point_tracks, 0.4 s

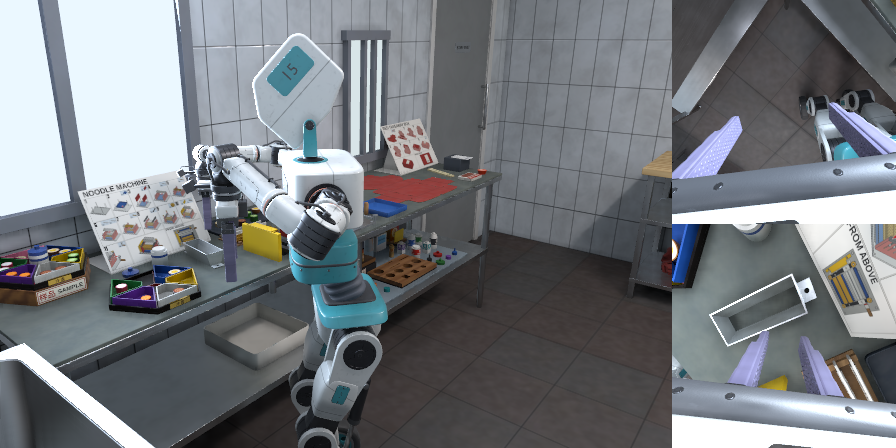R -466 3 2033, 2 98 20, -18 -19 96, 44. L -249 97 1330, 0 95 32, -16 -32 93, 128. Base. Camera 1626, 0 -95 -32
0: (205.1, 191.2, 2.009)
1: (207.0, 225.5, 2.002)
2: (207.7, 222.1, 2.064)
10: (227.5, 216.0, 1.291)
11: (231.2, 252.3, 1.399)
12: (230.3, 276.4, 1.261)
base: (0.000, 0.000, 0.000)

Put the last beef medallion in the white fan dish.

0: (216.9, 184.4, 2.098)
1: (218.1, 217.3, 2.097)
2: (219.7, 213.5, 2.159)
10: (227.5, 215.9, 1.291)
11: (231.2, 252.4, 1.399)
12: (230.4, 276.3, 1.261)
